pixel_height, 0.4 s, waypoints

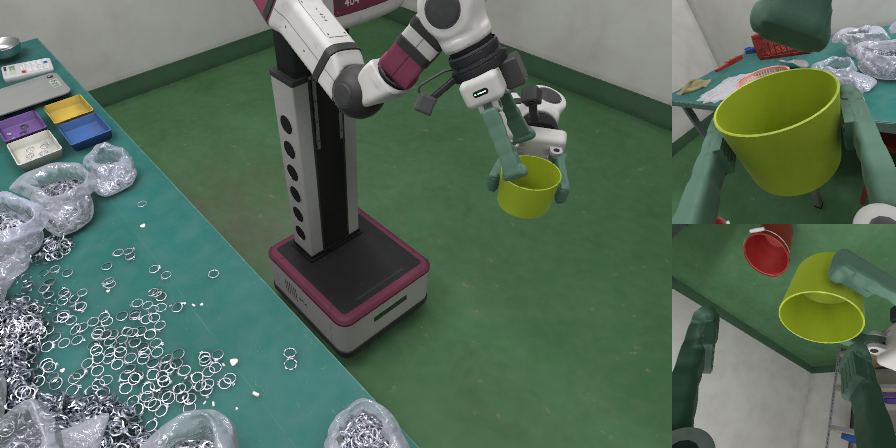R 224 400 562, 46 83 -30, 37 13 92, 96. L 257 475 581, -35 3 -93, -94 0 35, 79. Camera 708, -3 68 73, 100 5 0

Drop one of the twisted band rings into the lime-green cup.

R451178288489509500449 L525185232500500499495
